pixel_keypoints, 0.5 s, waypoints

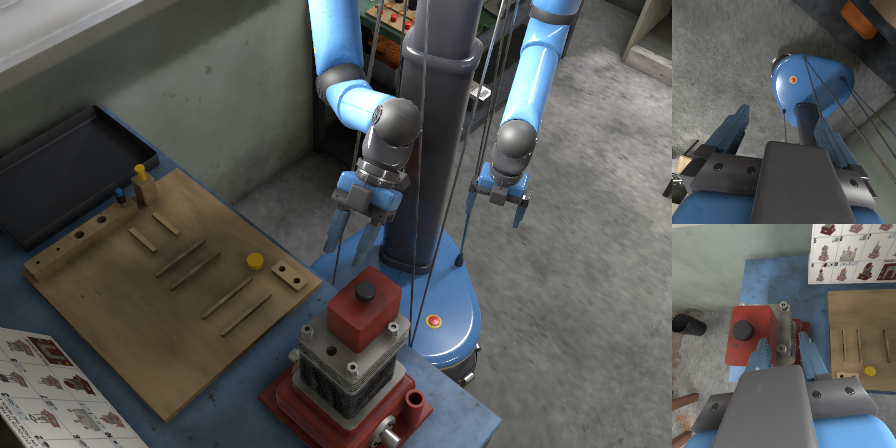R 15 45 1112, -36 91 21, -85 -41 32, 42. L 343 -23 1503, -2 63 78, -93 -29 21, 94. Base. Camera 2040, 2 -63 -78

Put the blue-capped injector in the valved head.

R436396581430497598408478595 L667427500630471500680494500 B500500500
